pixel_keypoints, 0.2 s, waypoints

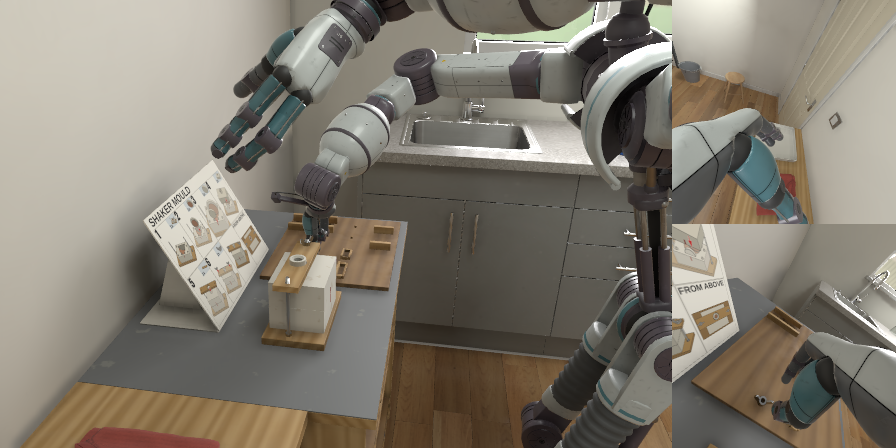R -52 67 1577, -2 92 40, 13 -39 91, 18, tips 22 31 153, 23 86 155, 9 54 92. L -118 -129 728, -76 48 43, 1 -66 75, 119, tips 21 14 152, 30 -130 154, 6 -130 154. Base. Camera 787, 1 -91 -41

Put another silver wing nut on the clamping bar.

R479474499478543497481532502t500500500i500500500m500500500 L476248500 B500500500
